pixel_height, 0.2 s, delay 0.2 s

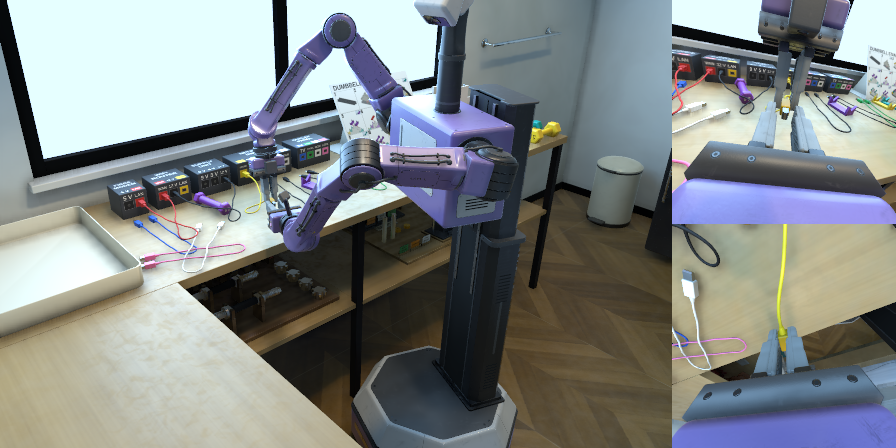R -189 702 1571, 8 98 -19, 91 0 42, 13. L -174 710 1536, -42 0 91, 91 0 42, 24. Base. Camera 801, 0 45 89, 100 0 0

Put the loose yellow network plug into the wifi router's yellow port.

R270197099500500500487 L274205090500500500476 B500500500
